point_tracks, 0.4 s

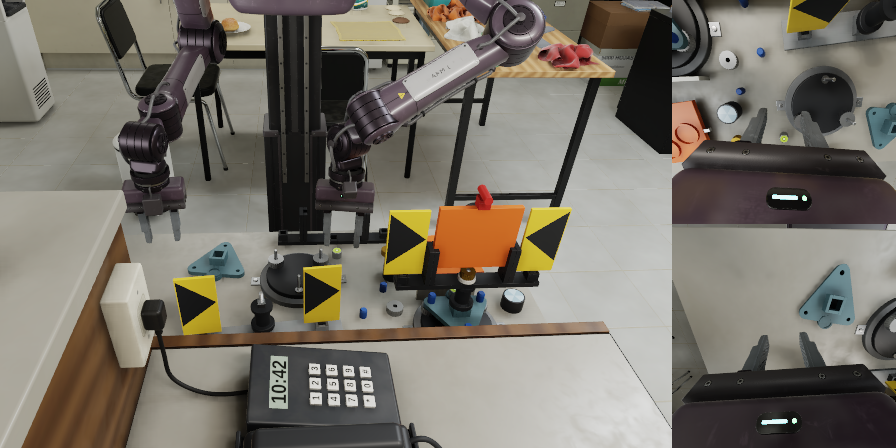R -348 22 1074, -3 81 58, 99 -8 15, 44. L 12 32 1076, -6 90 44, -100 -7 1, 48. Base. Camera 764, 3 -81 -58
0: (151.5, 182.7, 1.004)
1: (145.5, 235.0, 1.069)
2: (178.3, 232.5, 1.079)
10: (344.8, 183.5, 1.023)
11: (324.1, 237.8, 1.076)
12: (357.6, 240.2, 1.075)
base: (0.000, 0.000, 0.000)

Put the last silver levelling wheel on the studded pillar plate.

0: (151.5, 182.7, 1.004)
1: (145.4, 235.0, 1.069)
2: (178.2, 232.5, 1.079)
10: (356.9, 187.3, 1.018)
11: (337.1, 247.4, 1.046)
12: (365.7, 242.1, 1.080)
